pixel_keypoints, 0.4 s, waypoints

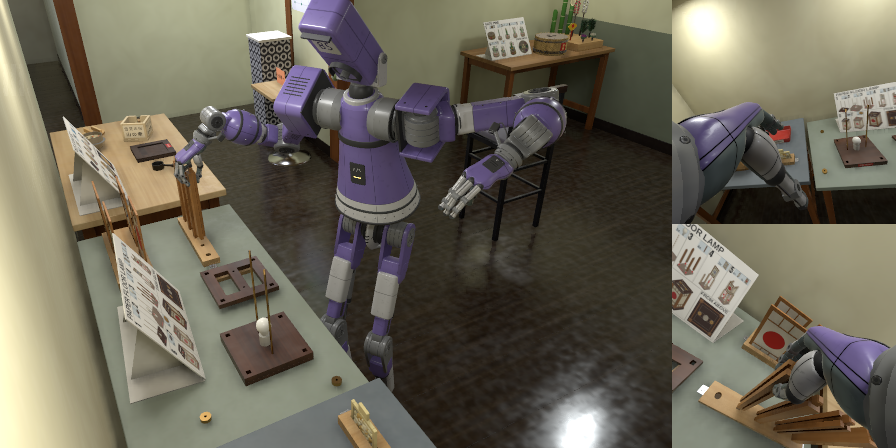R -487 -146 1861, 2 86 51, -88 25 -40, 18, tips 14 30 124, 24 62 125, 6 64 125, -10 42 56. L 279 -46 1261, -40 76 51, 66 -14 73, 96, tips 15 12 123, 21 -106 124, 4 -106 125, -13 -107 122. Base. Camera 1095, -2 -86 -51

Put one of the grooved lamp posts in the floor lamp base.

R353394470362442470355445472t504519494i498489496m499493497r500500500 L648405500 B500500500
